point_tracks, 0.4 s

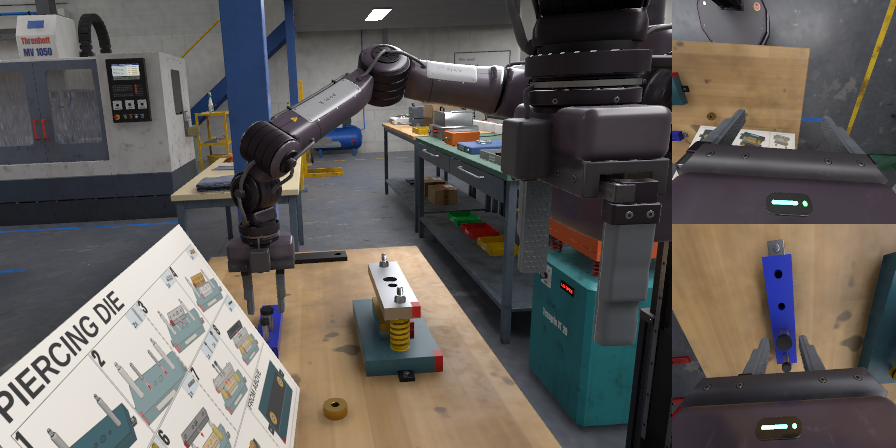R -123 144 905, 5 97 25, 100 -6 4, 42. L 159 42 352, 4 97 25, 2 25 -97, 110. Base. Camera 431, -4 -97 -25
0: (259.6, 239.3, 0.875)
1: (247.6, 305.7, 0.903)
2: (282.8, 303.4, 0.906)
10: (580.8, 104.8, 0.322)
11: (618.5, 326.5, 0.289)
12: (529.5, 254.3, 0.415)
base: (0.000, 0.000, 0.000)

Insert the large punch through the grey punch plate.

0: (260.1, 240.0, 0.875)
1: (259.7, 305.5, 0.905)
2: (271.1, 304.8, 0.906)
10: (581.4, 104.8, 0.321)
11: (619.0, 326.6, 0.289)
12: (529.8, 254.3, 0.415)
